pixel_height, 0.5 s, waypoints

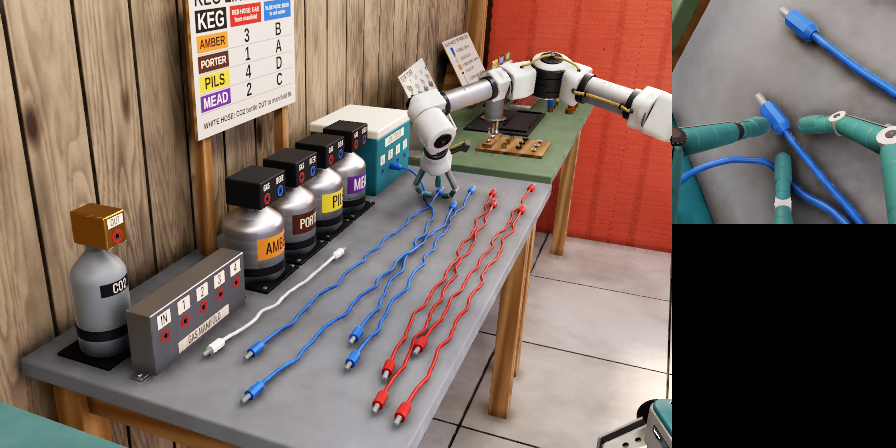R 279 626 1795, 15 75 65, -17 66 -73, 29, tips 0 -21 200, 18 10 199, -19 10 199. Base. Camera 643, 0 37 93, 100 0 0

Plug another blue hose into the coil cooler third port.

R434182050500500500513t500499500i502503501m491510503 B500500500
